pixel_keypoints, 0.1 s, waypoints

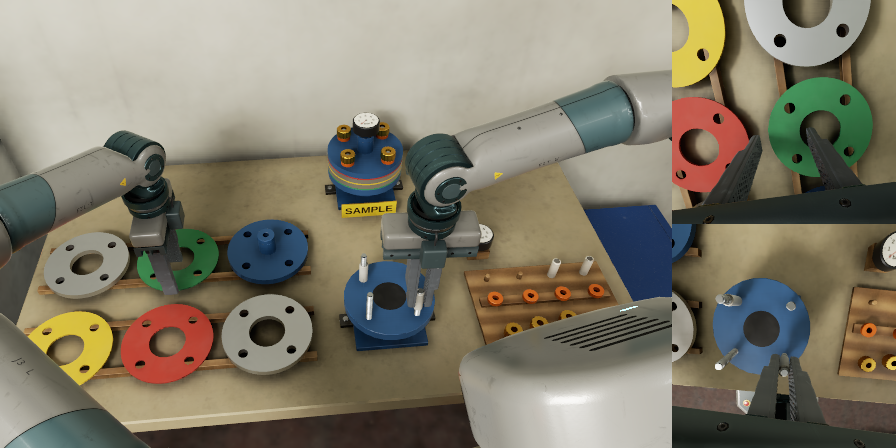R 129 112 893, 1 69 72, 100 -3 2, 14. L -289 84 1021, 1 69 73, -9 -72 69, 62. Camera 1688, -1 -69 -73

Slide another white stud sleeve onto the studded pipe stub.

R589542514572616513589615513 L321500500
